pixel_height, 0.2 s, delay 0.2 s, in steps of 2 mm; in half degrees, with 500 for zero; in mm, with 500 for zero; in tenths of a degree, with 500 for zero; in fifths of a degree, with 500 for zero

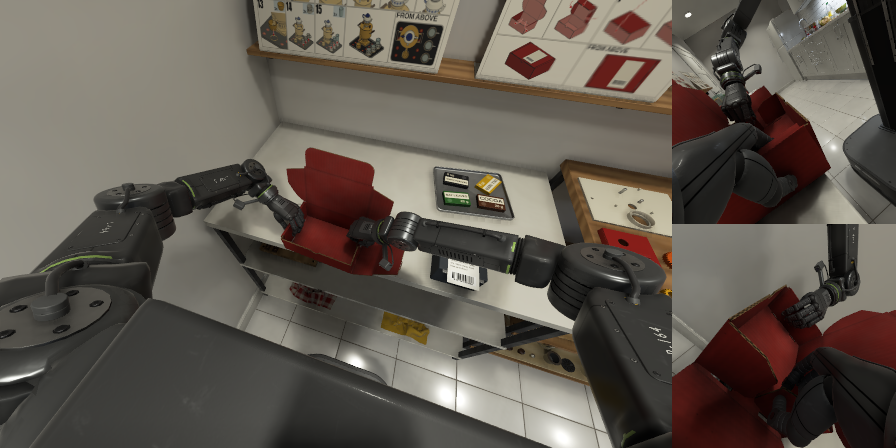R 67 602 358, 2 97 23, -89 -9 46, 0, tips 17 32 90, 16 43 93, 6 38 51, -9 36 47, -18 35 43. L -137 609 397, 13 96 -24, -89 22 39, 4, tips 13 -34 103, 18 -51 105, 3 -51 105, -10 -51 101, -22 -54 92. Base. Head 18 55. Camera 1419, 0 82 57, 100 0 0

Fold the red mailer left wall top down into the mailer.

R358240409500500500501t502515490i502488491m500500501r500499500l500500500 L291234396495500501496t502483492i499507497m500504498r500502500l500501500 B500500500
